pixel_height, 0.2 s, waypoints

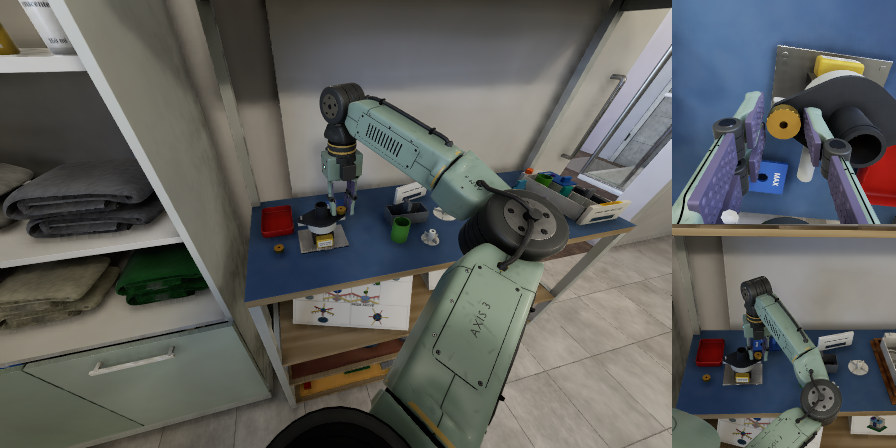R 13 347 504, 0 100 0, -94 0 -35, 31. Camera 451, 0 63 78, 100 0 0

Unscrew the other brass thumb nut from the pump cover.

R340206104500558500500
